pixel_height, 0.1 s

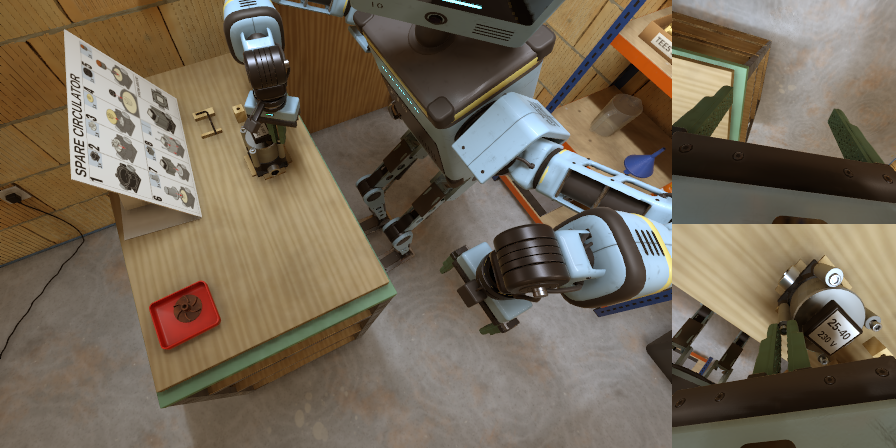R -123 692 549, 0 100 0, -99 0 17, 9. L 247 606 136, 0 100 0, 46 0 -89, 110. Base. Camera 838, 2 91 41, 100 -3 0

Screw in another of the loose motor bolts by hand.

R278136145501560500491 L465296231
